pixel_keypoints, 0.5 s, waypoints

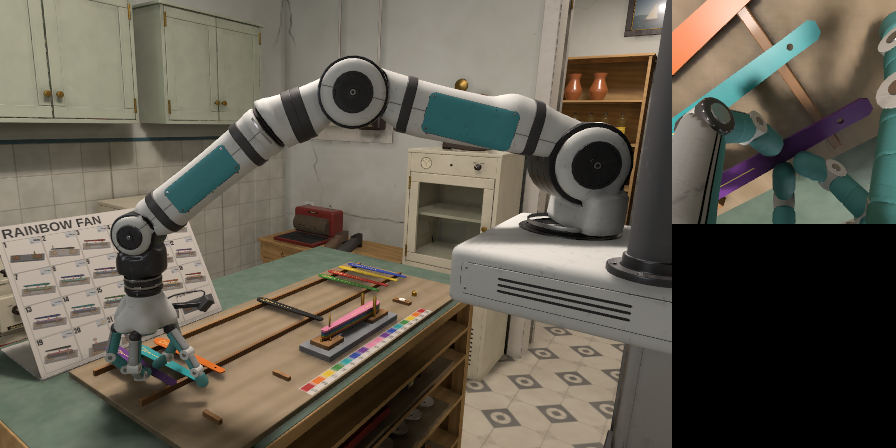R -324 258 823, -2 98 21, -58 16 -80, 15, tips 0 -15 132, 100 -32 139, 9 12 132, -9 13 132, -100 -32 140. Base. Camera 480, 2 -98 -21

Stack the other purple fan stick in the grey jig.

R366555561376645551360650568t500502499i495501503m500499499r500499499l504502503 B500500500
